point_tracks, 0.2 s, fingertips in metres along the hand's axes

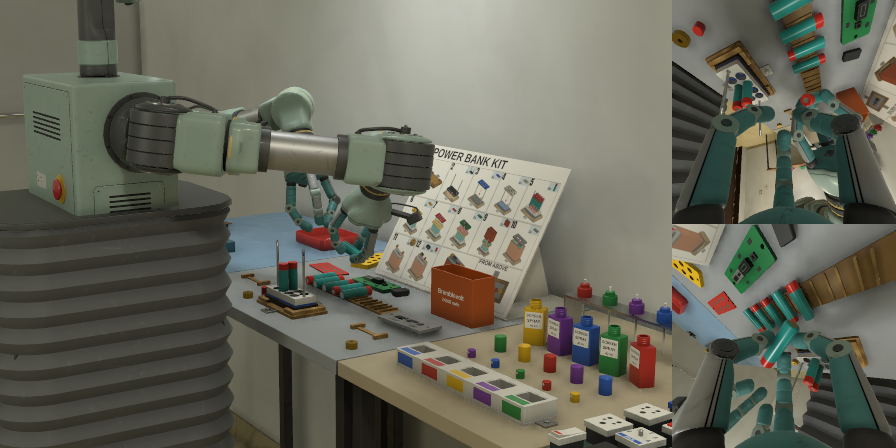R 30 50 2130, -27 74 61, -56 39 -73, 21, tips 0 -20 147, 14 9 146, -15 9 146. L -35 -6 2146, 21 94 -26, 80 -1 61, 26, tips 0 21 147, 18 -10 147, -18 -10 147. Base. Camera 577, -1 -98 -20
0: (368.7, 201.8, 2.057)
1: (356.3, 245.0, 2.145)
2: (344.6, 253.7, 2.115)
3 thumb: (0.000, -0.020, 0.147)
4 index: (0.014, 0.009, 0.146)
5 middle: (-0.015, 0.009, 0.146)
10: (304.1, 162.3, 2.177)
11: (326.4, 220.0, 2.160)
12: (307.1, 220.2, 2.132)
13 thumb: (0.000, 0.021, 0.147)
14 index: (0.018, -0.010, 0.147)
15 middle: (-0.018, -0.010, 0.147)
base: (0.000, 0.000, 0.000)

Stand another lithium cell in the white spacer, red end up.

0: (368.0, 199.4, 2.048)
1: (350.6, 238.1, 2.140)
2: (339.9, 240.9, 2.126)
3 thumb: (0.000, -0.012, 0.144)
4 index: (0.013, 0.004, 0.145)
5 middle: (-0.014, 0.003, 0.144)
10: (307.1, 160.4, 2.216)
11: (334.6, 212.8, 2.184)
12: (320.2, 209.2, 2.148)
14 index: (0.018, -0.011, 0.147)
15 middle: (-0.019, -0.010, 0.147)
